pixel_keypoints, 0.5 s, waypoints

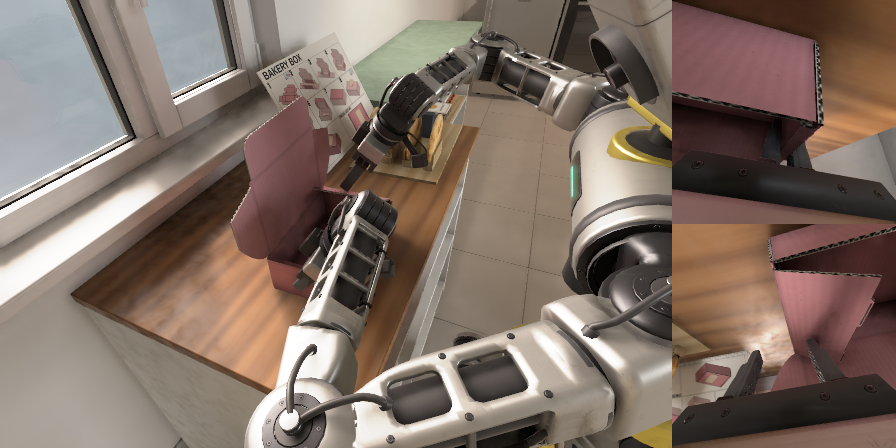R 36 -101 780, -44 55 71, -39 59 -70, 62. L -57 99 652, -49 51 70, -40 59 -71, 9. Base. Camera 525, -5 -78 -63

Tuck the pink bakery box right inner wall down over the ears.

R543413518518451511507478533 L500534500464588505469576495 B500500500
